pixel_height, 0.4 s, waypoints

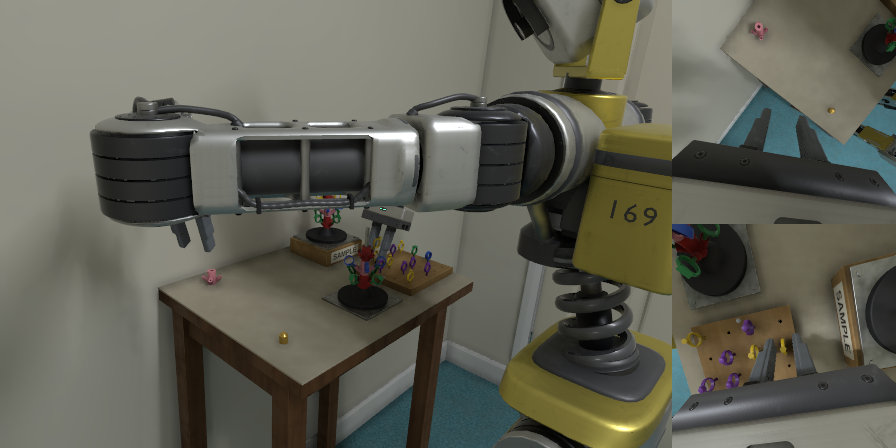R 114 414 1038, -23 94 -25, -74 0 67, 24. L -215 280 726, 10 94 33, 95 0 -30, 36. Base. Camera 454, 2 31 95, 100 -5 0

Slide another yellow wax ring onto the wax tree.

R375253040500500500484 L195240173 B500500500
